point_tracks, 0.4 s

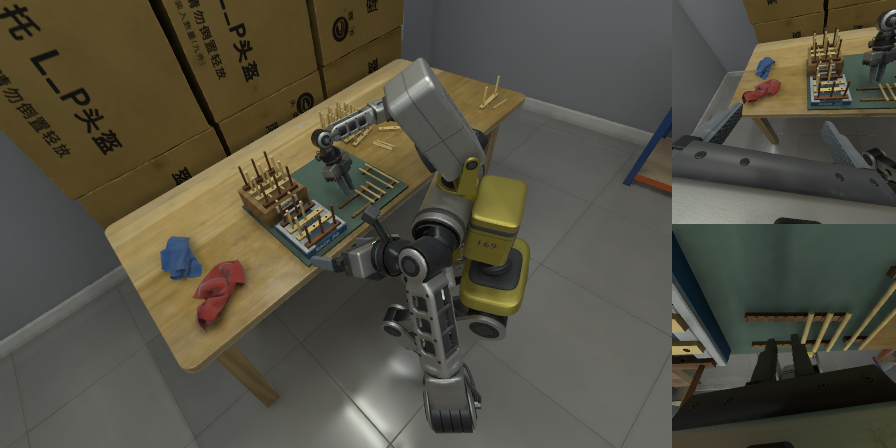R 46 -126 1239, 44 74 52, 53 -67 52, 20. L 8 57 713, -62 1 78, 75 -28 60, 110. Base. Camera 912, -13 -66 -74
0: (333.1, 160.4, 1.177)
1: (345.0, 191.5, 1.229)
2: (350.7, 184.6, 1.249)
10: (381.4, 254.5, 0.620)
11: (361.1, 241.1, 0.752)
12: (314.5, 261.5, 0.674)
base: (0.000, 0.000, 0.000)

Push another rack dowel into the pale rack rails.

0: (337.8, 157.9, 1.220)
1: (351.1, 189.1, 1.249)
2: (358.3, 182.9, 1.266)
10: (381.4, 254.5, 0.620)
11: (361.2, 241.1, 0.753)
12: (314.5, 261.5, 0.674)
